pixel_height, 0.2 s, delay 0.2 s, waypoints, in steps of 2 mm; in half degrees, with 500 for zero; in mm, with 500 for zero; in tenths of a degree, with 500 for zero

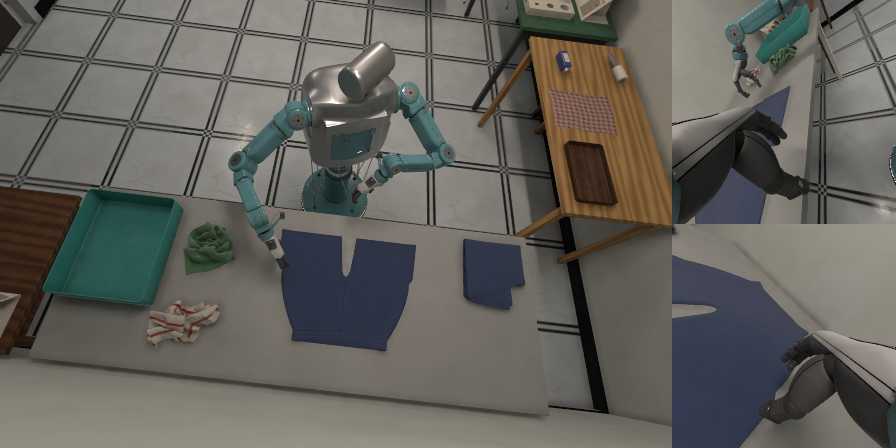R -145 1298 393, 20 98 3, 31 -3 -95, 68, tips 15 8 124, 21 93 126, 4 88 125. L 197 1257 668, 0 100 1, 84 -1 54, 69, tips 15 -7 125, 21 -91 126, 4 -90 125. Base. Camera 2195, 6 92 38, 100 -6 0

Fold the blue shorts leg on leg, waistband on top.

R287262449500500500492t500506500i500495500m500496500 L347193464500531501492t500496499i500505500m500505500
